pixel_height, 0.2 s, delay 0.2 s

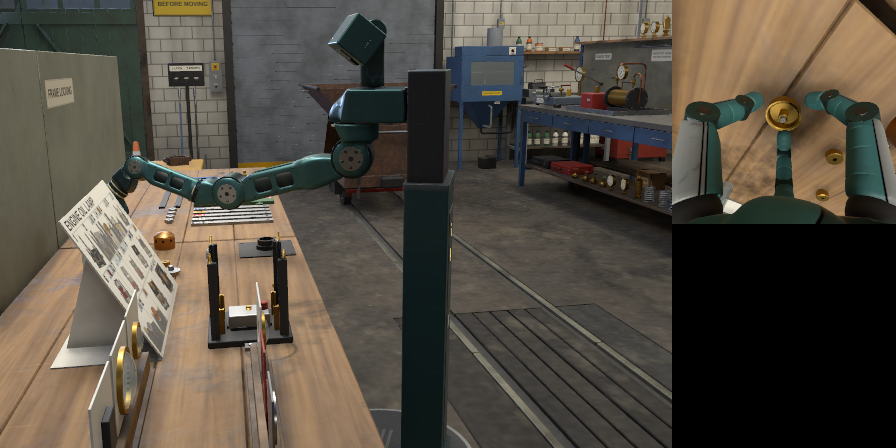R -636 492 1796, -12 99 -2, 97 12 19, 53, tips 0 -34 153, 30 17 152, -30 17 153. Base. Camera 517, 0 23 97, 100 1 0

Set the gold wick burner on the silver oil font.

R108248025500500500485t500509500i494497500m508495500 B500500500
